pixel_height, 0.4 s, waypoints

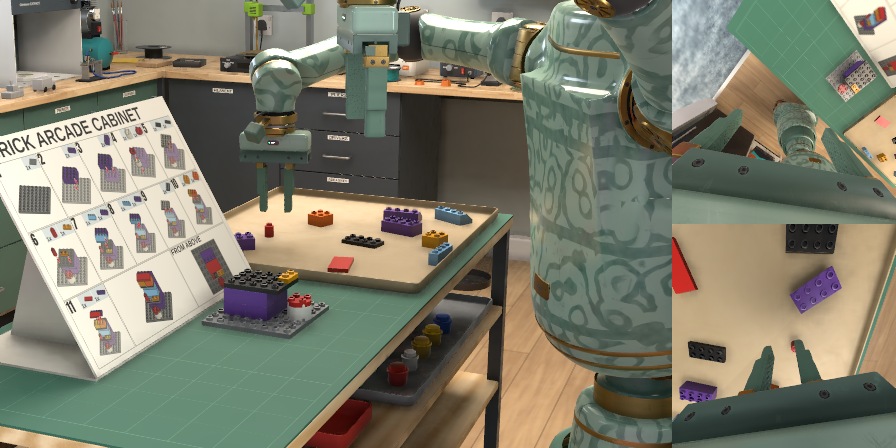R -94 433 1797, 0 100 0, -99 0 12, 29. L 33 193 1211, 0 100 0, -15 0 99, 110. Base. Camera 499, 0 25 97, 100 -1 0

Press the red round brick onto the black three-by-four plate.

R269208051501498500500 L364116306 B500500500
